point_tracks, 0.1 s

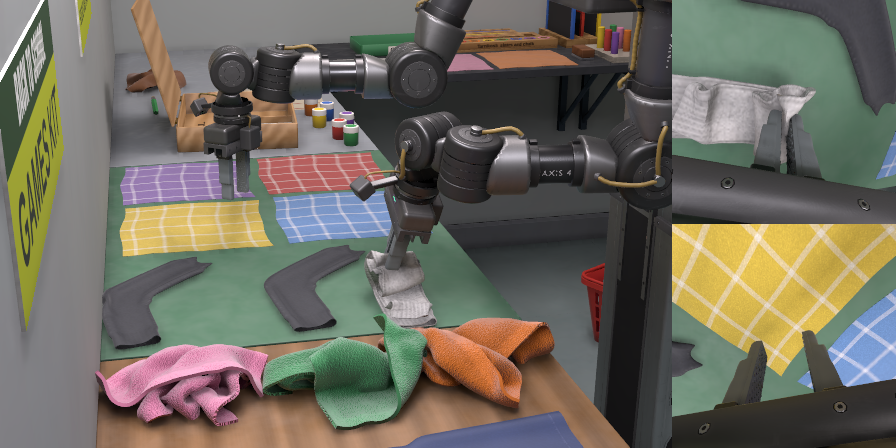R -174 -61 1793, 1 94 34, 48 -30 82, 36. L 84 51 1533, -21 79 58, -13 -61 78, 7. Base. Camera 1437, -1 -94 -34
0: (231.7, 120.2, 1.752)
1: (225.4, 192.2, 1.770)
2: (243.5, 183.3, 1.816)
10: (412.4, 191.8, 1.464)
11: (390.0, 251.4, 1.544)
12: (393.2, 263.1, 1.522)
base: (0.000, 0.000, 0.000)

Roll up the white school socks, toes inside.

0: (231.7, 120.1, 1.752)
1: (225.4, 192.1, 1.770)
2: (243.5, 183.2, 1.816)
10: (418.9, 199.0, 1.453)
11: (392.1, 254.7, 1.536)
12: (395.9, 266.2, 1.519)
base: (0.000, 0.000, -0.001)
